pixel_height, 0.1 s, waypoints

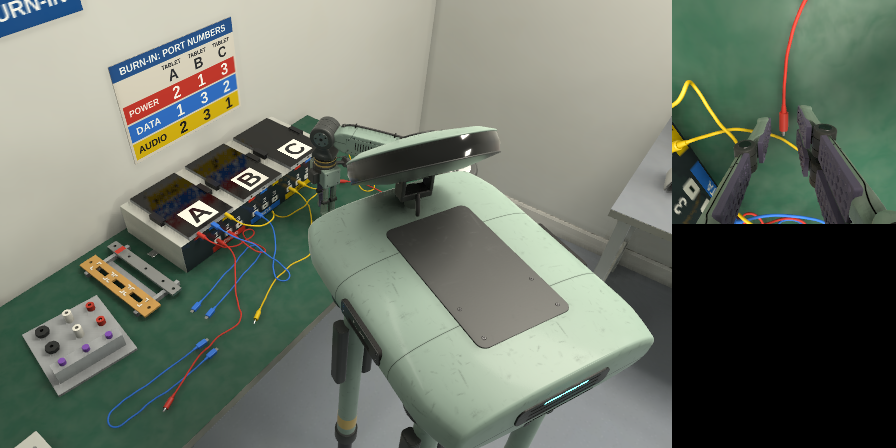R -20 1062 1253, -2 100 -1, 53 0 -85, 27. Base. Camera 1125, 1 67 74, 100 -1 0

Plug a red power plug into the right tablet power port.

R323209038500499501500 B500500500
